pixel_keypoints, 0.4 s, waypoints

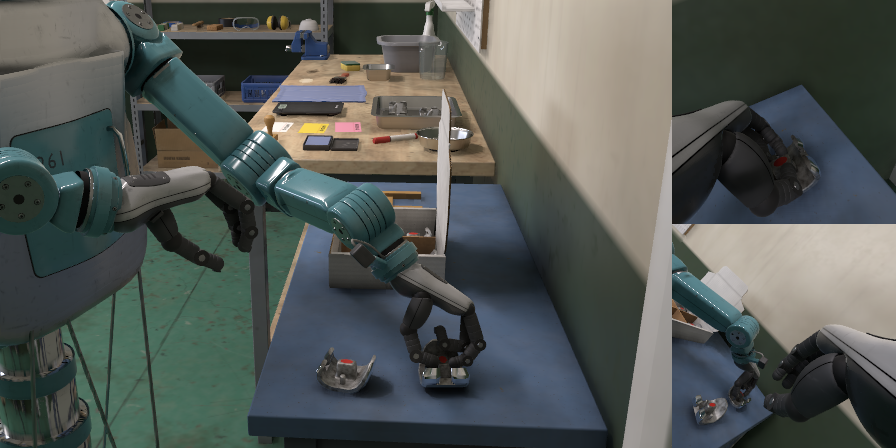R -117 26 795, 50 67 54, 72 -68 17, 19, tips 15 30 125, 21 64 126, 4 64 125. L 137 184 948, 0 100 -5, -100 0 1, 3, tips 17 -33 107, 18 -59 109, 7 -43 70. Base. Camera 1400, -1 -94 -34

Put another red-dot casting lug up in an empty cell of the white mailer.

R318415500378552501402519500t500500499i500500500m500500500 L596502509597643498612641499t503481488i504518488m500500495 B500500500
